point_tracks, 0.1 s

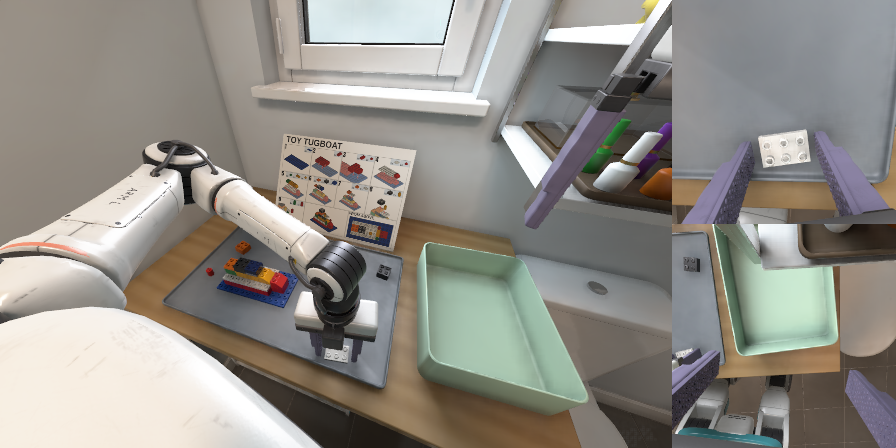R 281 13 220, 0 77 64, 85 34 -40, 128. L 1 259 457, 0 77 64, 99 10 -12, 61. Base. Head 31 40. Camera 510, 0 -77 -64
0: (774.8, 99.1, 0.143)
1: (530.4, 212.0, 0.250)
2: (739.0, 267.0, 0.191)
10: (335.8, 321.2, 0.380)
11: (355.7, 353.1, 0.452)
12: (316.2, 346.5, 0.462)
base: (0.000, 0.000, 0.000)
head: (0.549, 0.699)

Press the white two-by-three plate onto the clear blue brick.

10: (335.7, 321.3, 0.380)
11: (349.0, 352.0, 0.454)
12: (322.6, 347.6, 0.461)
